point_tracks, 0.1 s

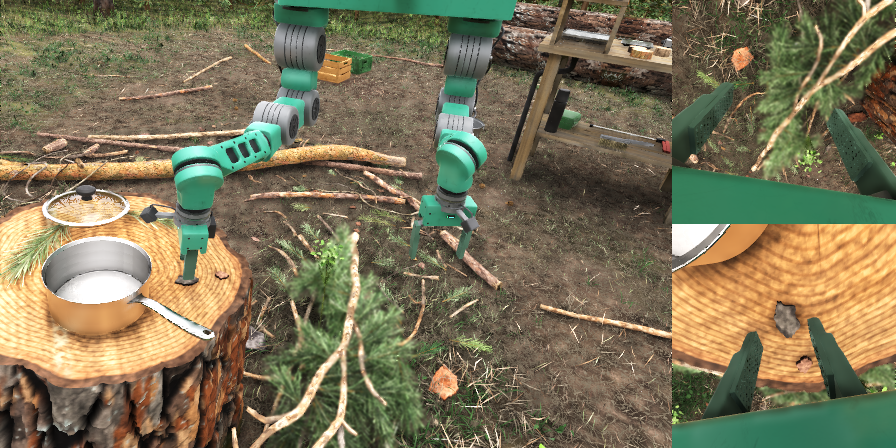R -317 93 920, -27 78 56, -35 -62 70, 49. L 234 65 1005, -7 83 55, -99 0 -13, 104. Camera 1252, 7 -83 -55
0: (190.9, 222.6, 0.853)
1: (187.7, 278.1, 0.896)
2: (184.4, 255.7, 0.944)
10: (446.9, 207.1, 0.939)
11: (409.9, 251.2, 0.997)
12: (461.3, 251.1, 1.012)

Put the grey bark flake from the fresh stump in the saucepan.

0: (191.3, 231.4, 0.869)
1: (188.2, 285.5, 0.913)
2: (184.9, 263.1, 0.961)
10: (446.8, 207.0, 0.939)
11: (409.9, 251.2, 0.997)
12: (461.2, 251.0, 1.013)
